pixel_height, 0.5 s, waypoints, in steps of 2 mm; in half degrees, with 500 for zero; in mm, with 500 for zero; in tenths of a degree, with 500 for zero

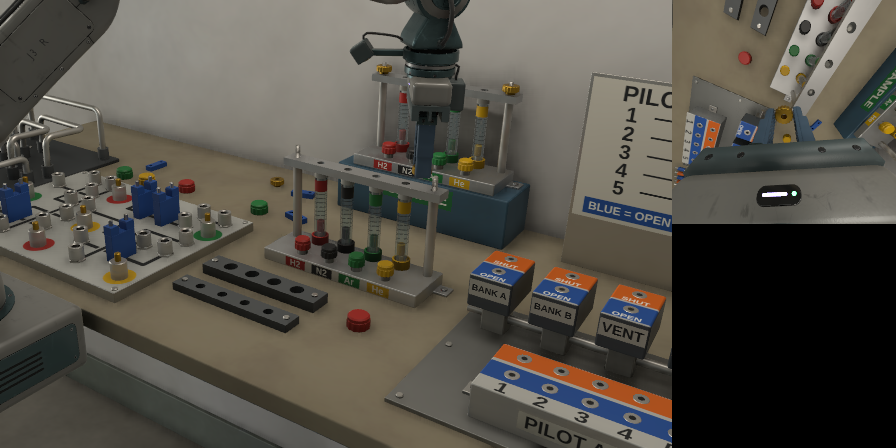R 123 322 936, 0 100 0, 4 0 100, 26. Base. Camera 1369, 1 40 92, 100 -3 0

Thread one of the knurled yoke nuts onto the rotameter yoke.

R436159522500493500475 B500500500
